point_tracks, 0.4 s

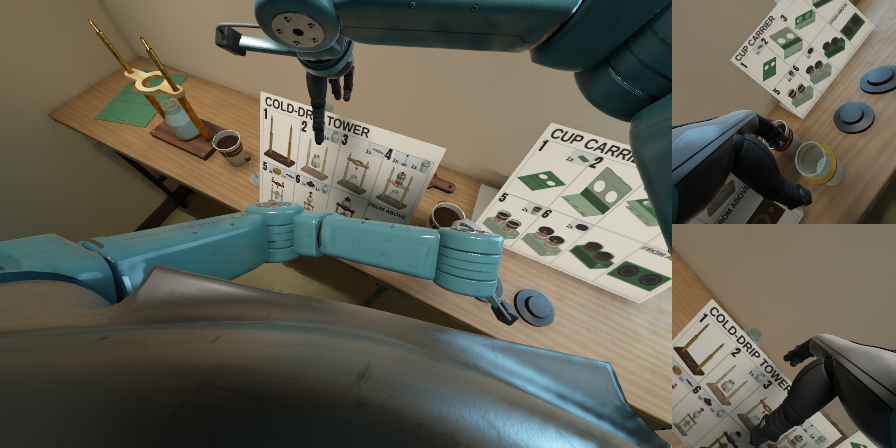R -9 -193 391, 0 44 90, 31 -85 42, 96, tips 15 -12 123, 21 104 125, 4 106 125. L 227 62 467, -1 43 90, -64 69 -33, 76, tips 15 -1 124, 21 -92 125, 4 -92 126. Base. Camera 1349, 0 -44 -90
0: (328.1, 28.8, 0.284)
1: (318.6, 135.3, 0.367)
2: (340.1, 92.2, 0.416)
3: (0.015, -0.012, 0.123)
4: (0.021, 0.104, 0.125)
5: (0.004, 0.106, 0.125)
10: (477.5, 229.3, 0.359)
11: (432.5, 270.0, 0.451)
12: (454.6, 236.3, 0.483)
13: (0.015, -0.001, 0.124)
14: (0.021, -0.092, 0.125)
15: (0.004, -0.092, 0.126)
base: (0.000, 0.000, 0.000)

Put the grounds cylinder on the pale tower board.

0: (327.9, 28.8, 0.283)
1: (318.3, 135.4, 0.367)
2: (339.9, 92.2, 0.415)
4: (0.021, 0.105, 0.124)
10: (487.5, 233.7, 0.367)
11: (441.6, 273.1, 0.459)
12: (463.5, 240.2, 0.490)
13: (0.015, -0.002, 0.125)
